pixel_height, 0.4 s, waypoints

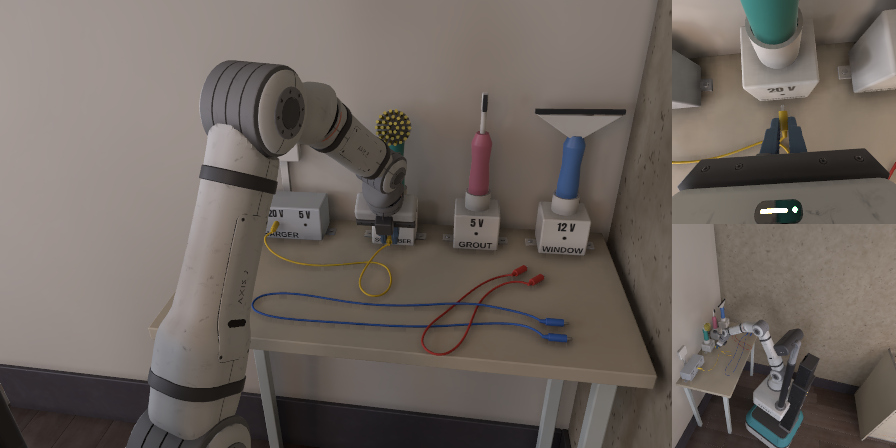R 74 598 986, 9 89 45, 98 0 -20, 11. Base. Camera 648, -3 49 87, 100 6 0

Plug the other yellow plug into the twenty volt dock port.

R390232051499500500489 B500500500
